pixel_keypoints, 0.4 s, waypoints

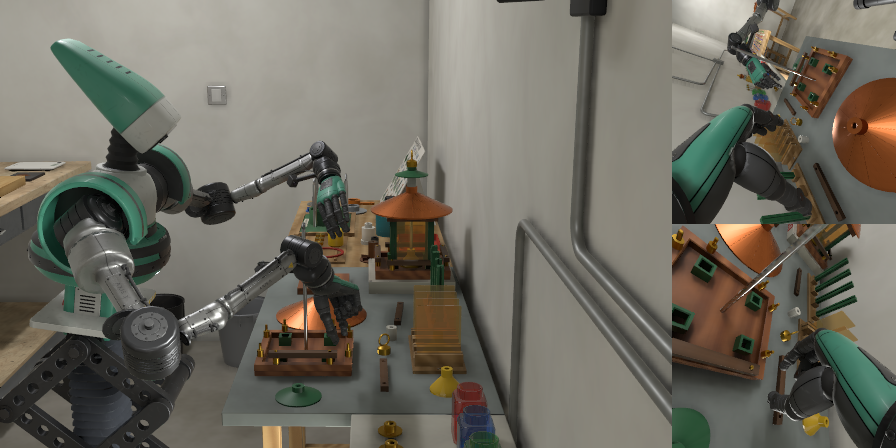R 7 219 1668, 23 96 13, 37 -21 90, 19, tips 15 24 125, 15 71 126, 7 44 74, -10 40 66, -21 39 59. L 11 16 2047, 42 91 -1, 26 -11 96, 96, tips 15 12 123, 21 -106 124, 4 -106 125, -13 -107 122, -28 -104 102. Base. Camera 700, -1 -97 -23

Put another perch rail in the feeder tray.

R525581501531672498542665490t500500500i500500500m500500500r500501499l500500499 L483443500 B500500500
